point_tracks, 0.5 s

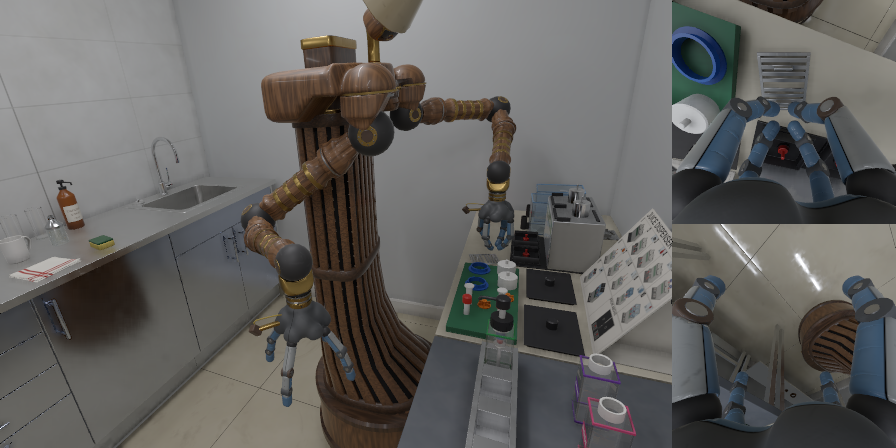R -68 346 906, 9 93 36, 36 -36 86, 195, tips 0 -110 179, 109 0 179, 0 109 179, -109 0 179. L 609 78 1416, 9 94 33, -59 -22 78, 24, tips 0 22 179, 22 0 179, 0 -22 179, -22 0 179. Base. Camera 695, -9 -93 -36
0: (301.7, 322.8, 0.863)
1: (286.6, 397.1, 0.814)
2: (324.5, 335.9, 0.998)
3: (0.000, -0.110, 0.179)
4: (0.109, 0.000, 0.179)
5: (0.000, 0.109, 0.179)
6: (-0.109, 0.000, 0.179)
10: (495.1, 213.7, 1.376)
11: (488.1, 241.8, 1.433)
12: (498.8, 244.8, 1.398)
13: (0.000, 0.022, 0.179)
14: (0.022, 0.000, 0.179)
15: (0.000, -0.022, 0.179)
16: (-0.022, 0.000, 0.179)
base: (0.000, 0.000, 0.000)

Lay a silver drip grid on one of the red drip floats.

0: (301.7, 322.7, 0.863)
1: (286.7, 396.9, 0.814)
2: (324.5, 335.9, 0.999)
10: (493.4, 218.6, 1.383)
11: (486.3, 246.3, 1.440)
12: (496.9, 249.5, 1.406)
